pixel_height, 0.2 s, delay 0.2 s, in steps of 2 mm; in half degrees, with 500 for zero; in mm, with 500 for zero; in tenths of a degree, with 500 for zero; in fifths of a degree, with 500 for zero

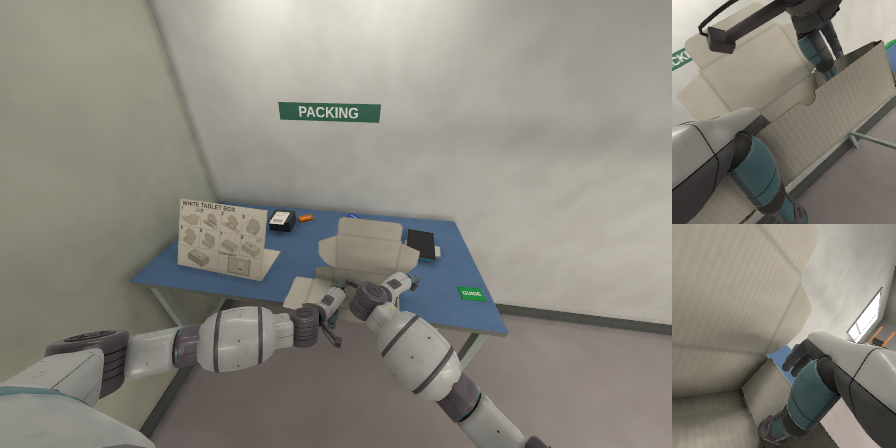R 236 689 521, 33 91 26, 75 -42 50, 88, tips 30 1 153, 29 109 155, 6 109 155. L 14 759 513, 17 92 36, -39 40 -83, 117, tips 23 9 151, 30 -126 155, 6 -130 155. Base. Head 17 36. Camera 1551, 0 58 81, 100 0 0

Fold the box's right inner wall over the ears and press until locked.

R401295427498498496483t470523497i500500500m500500500 L338309390494499503486t501500500i499513503m499505502 B500500500
